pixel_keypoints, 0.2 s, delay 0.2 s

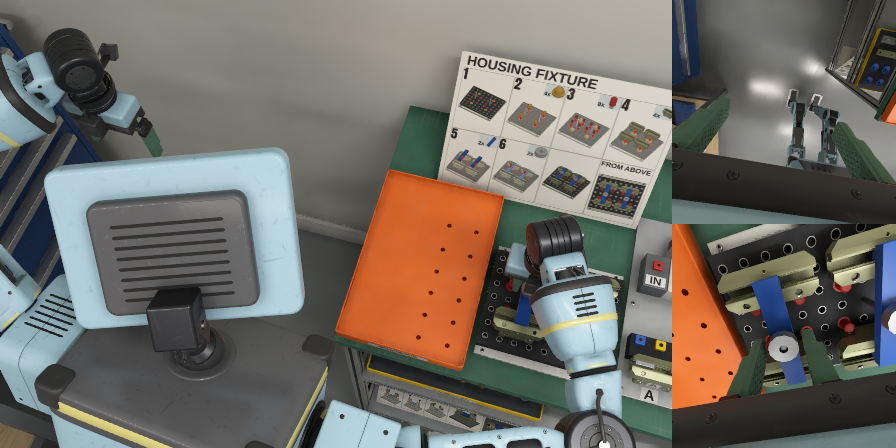R 360 119 1244, 8 45 89, 94 27 -22, 38. L -361 -141 1152, 8 45 89, 93 28 -22, 110. Base. Camera 1294, -8 -45 -89

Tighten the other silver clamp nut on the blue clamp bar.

R704556500686591497697596503 L263312500 B500500500
